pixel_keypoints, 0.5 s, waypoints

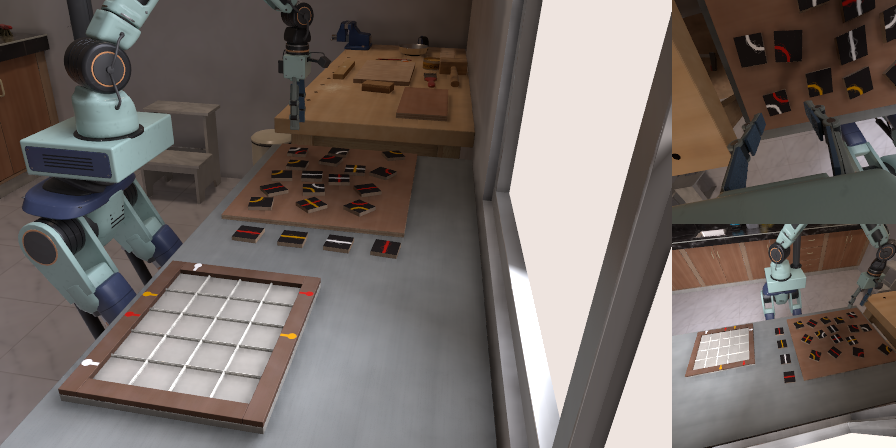R -109 -300 1577, -3 90 44, -14 44 -89, 70. Base. Camera 573, 2 -89 -45

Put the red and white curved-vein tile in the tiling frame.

R462316531465369530459384531 B500500500
